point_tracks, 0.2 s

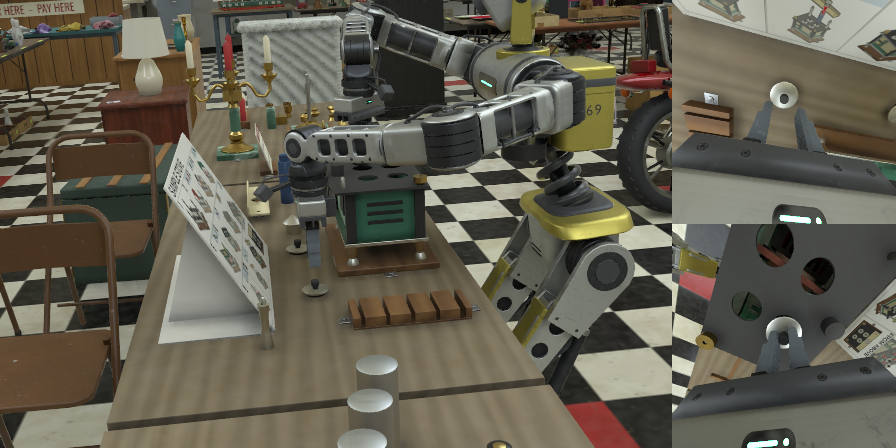R 53 -148 1693, 5 95 32, -63 28 -72, 14. L -40 59 1484, 6 95 32, -11 -31 94, 32. Base. Camera 596, -6 -95 -32
0: (358.0, 93.5, 1.654)
1: (365.3, 149.6, 1.705)
2: (355.4, 153.0, 1.680)
10: (308.4, 192.1, 1.446)
11: (311.6, 250.5, 1.509)
12: (313.9, 260.5, 1.460)
base: (0.000, 0.000, 0.000)

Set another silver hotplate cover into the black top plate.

0: (358.3, 94.2, 1.655)
1: (363.6, 151.0, 1.701)
2: (357.6, 153.1, 1.686)
10: (308.6, 194.2, 1.448)
11: (311.8, 252.5, 1.510)
12: (314.1, 262.6, 1.461)
